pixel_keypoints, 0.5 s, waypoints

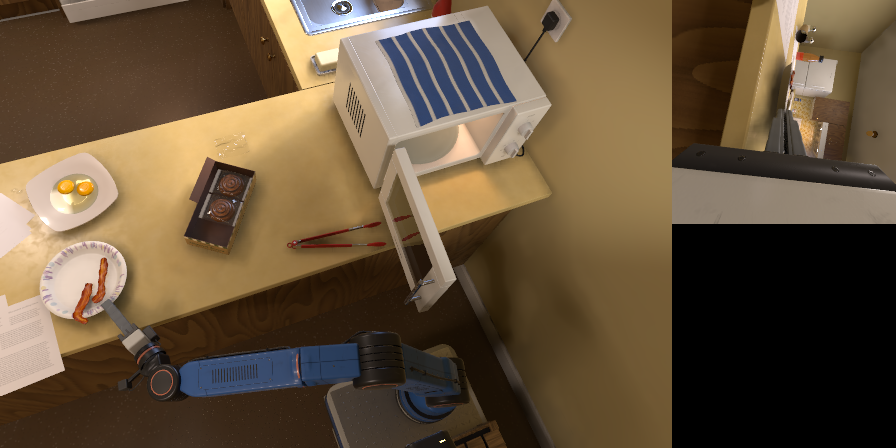R -582 211 1324, -70 -60 37, -1 -51 -86, 3. Camera 1367, 9 -42 -90

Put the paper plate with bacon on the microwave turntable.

R300672506276628510272621503
